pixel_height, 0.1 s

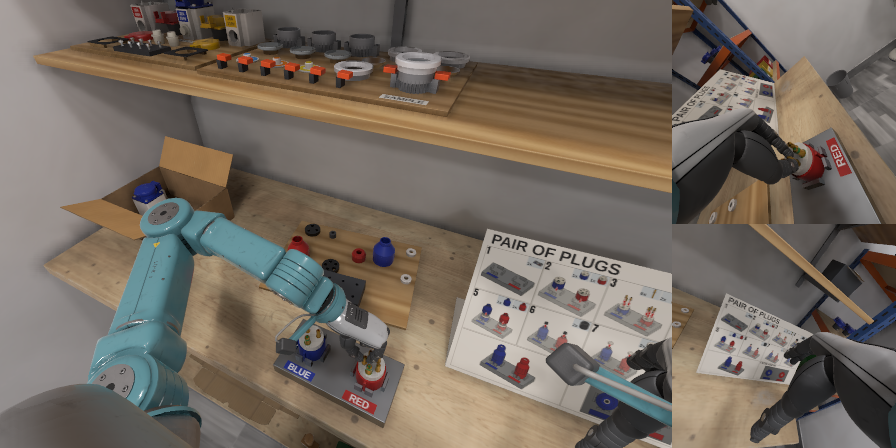R 266 326 121, 1 99 14, 80 -10 60, 96, tips 15 -12 123, 21 106 124, 4 106 125. L 54 565 293, 8 100 3, -98 7 16, 0, tips 16 -37 124, 17 -55 126, 7 -45 62. Base. Camera 668, 0 65 76, 100 0 0

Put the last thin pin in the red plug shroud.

L364357096t502491497i501510496m500500500 B500500500
